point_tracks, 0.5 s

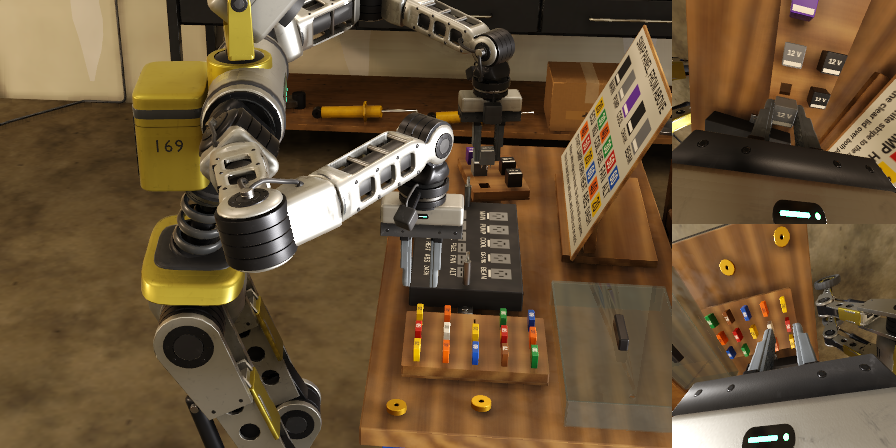R 118 74 1531, 1 89 45, -99 -4 10, 26. L 285 -133 2059, 1 89 46, 100 -2 3, 27. Base. Camera 913, 0 -89 -46
0: (421.6, 198.6, 1.476)
1: (435.6, 276.2, 1.528)
2: (402.7, 274.6, 1.533)
10: (489.4, 92.8, 2.005)
11: (497.9, 152.4, 2.060)
12: (473.3, 152.9, 2.059)
base: (0.000, 0.000, 0.000)

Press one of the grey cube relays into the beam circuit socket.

0: (421.6, 198.5, 1.476)
1: (435.6, 276.1, 1.528)
2: (402.7, 274.6, 1.533)
10: (495.7, 100.0, 1.882)
11: (496.8, 164.6, 1.932)
12: (486.4, 162.2, 1.941)
